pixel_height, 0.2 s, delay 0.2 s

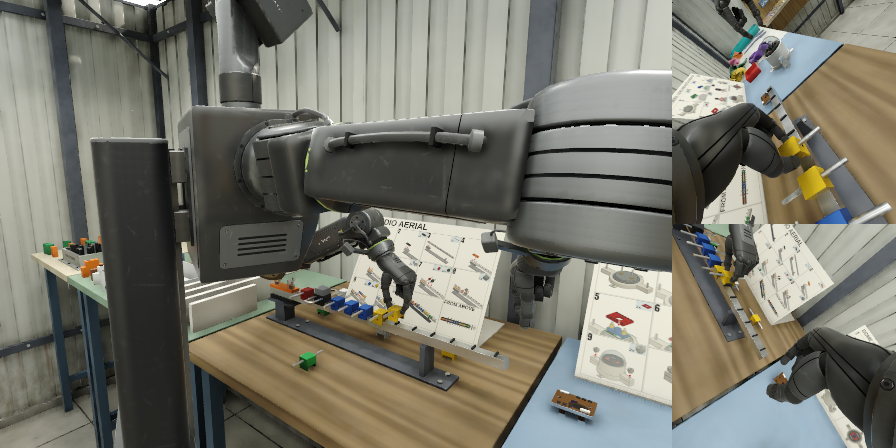R 284 241 568, 0 100 0, 25 0 97, 19, tips 13 17 105, 12 62 105, 5 36 62, -8 34 55, -18 33 50. L 132 325 807, 0 100 0, -76 0 65, 11, tips 14 -22 104, 14 -53 105, 6 -38 53, -8 -36 47, -18 -35 43. Base. Camera 454, 0 17 99, 100 1 0

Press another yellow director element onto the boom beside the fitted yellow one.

R520314213500500500499t500501499i500500500m500501500r500500500l500500500 L397314115503499500489t502481494i502517493m500500501r500501500l500500500 B500500500
